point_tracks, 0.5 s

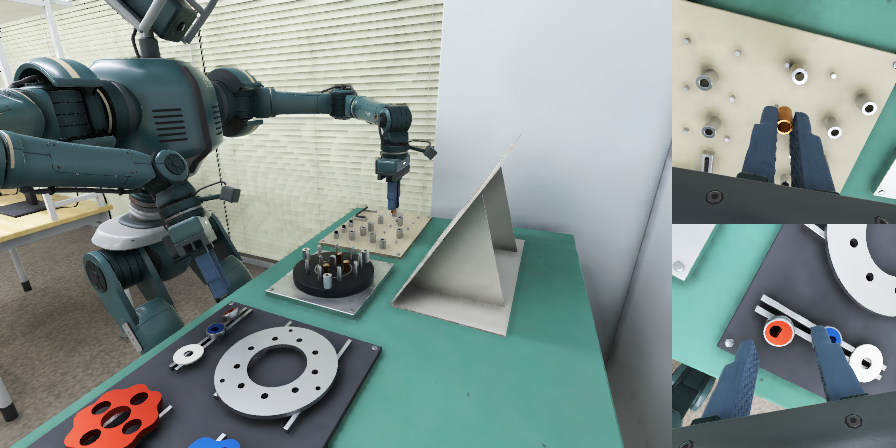R -194 104 602, 41 91 12, 22 3 -98, 42. L 147 -51 914, 3 94 35, -46 33 -82, 12. Base. Camera 363, -3 -94 -35
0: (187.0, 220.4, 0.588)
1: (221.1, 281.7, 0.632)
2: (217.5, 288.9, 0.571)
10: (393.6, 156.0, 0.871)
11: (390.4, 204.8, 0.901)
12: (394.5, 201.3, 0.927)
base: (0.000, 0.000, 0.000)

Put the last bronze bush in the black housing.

0: (187.0, 220.5, 0.587)
1: (221.1, 281.8, 0.632)
2: (217.6, 289.1, 0.571)
10: (361.0, 164.4, 0.778)
11: (359.4, 217.7, 0.812)
12: (362.9, 215.0, 0.828)
